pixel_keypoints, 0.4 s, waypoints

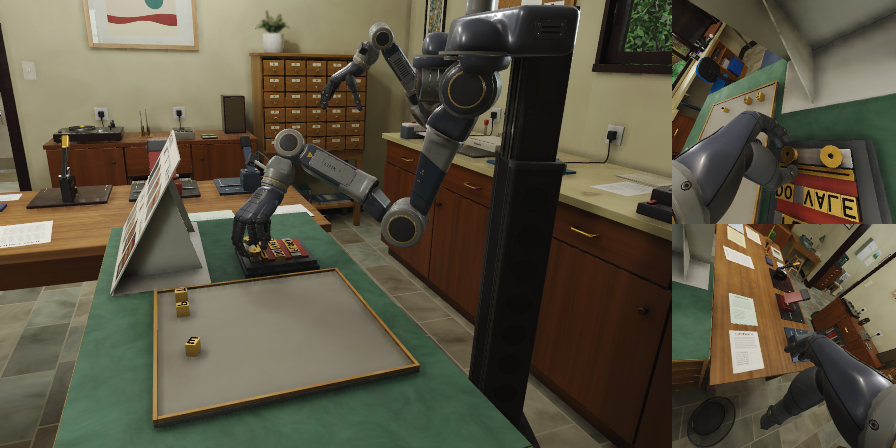R 18 -371 1519, -2 95 32, -96 -11 27, 96, tips 15 -12 123, 21 106 124, 4 106 125, -13 107 122, -28 104 102. L -181 53 1071, 2 93 37, 65 -29 70, 36, tips 15 -21 124, 23 -72 126, 7 -72 125, -10 -40 66, -22 -39 60. Base. Camera 446, 2 -95 -32

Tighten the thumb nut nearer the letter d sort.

R505263500t500500500 L414458500426530496410539505t500493500i500510500m499507500r500500500l500500500 B500500500
